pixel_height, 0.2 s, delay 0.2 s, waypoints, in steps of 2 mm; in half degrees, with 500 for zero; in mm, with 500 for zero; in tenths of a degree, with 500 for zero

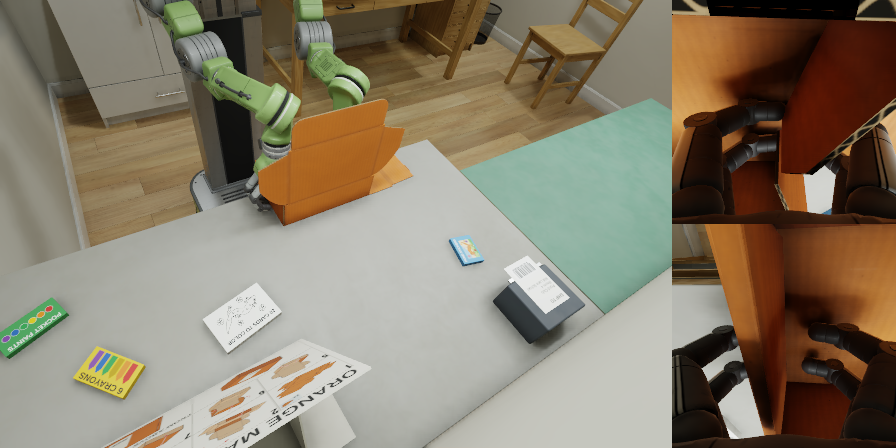R -74 695 596, -3 99 -13, 86 9 50, 38, tips 18 -26 130, 18 29 130, -18 25 130, -18 -26 130. L 106 705 705, 11 98 -17, 86 -1 50, 0, tips 19 9 125, 18 -6 125, -18 -9 129, -18 10 129. Base. Camera 1554, 9 78 61, 99 -11 0

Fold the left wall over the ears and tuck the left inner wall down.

R275207418505501505501t500499500i500499500m500503501r500498500 L345179425500500501501t500501500i500499500m500499500r500501500 B500500500
